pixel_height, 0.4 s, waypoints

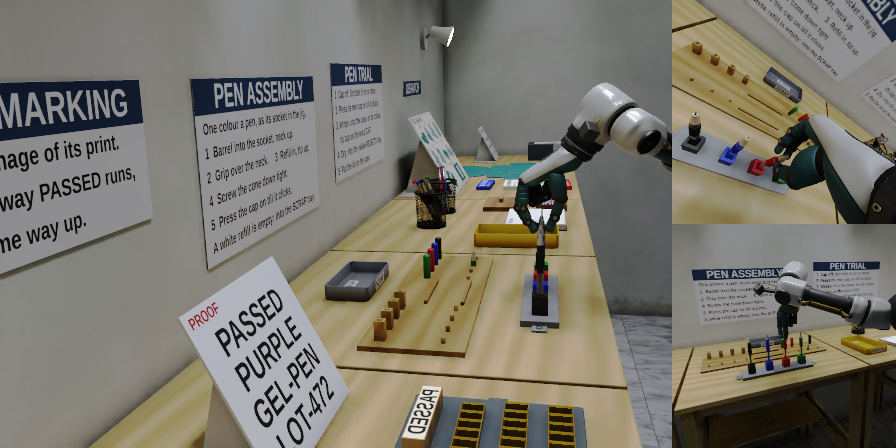R 348 263 1207, 1 100 0, -91 1 42, 10, tips 15 33 124, 24 58 125, 6 58 124, -10 43 56, -22 42 51. Base. Camera 394, -1 20 98, 100 5 0

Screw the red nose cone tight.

R540223132500398501504t500499500i500502500m501504501r500498508l501496505
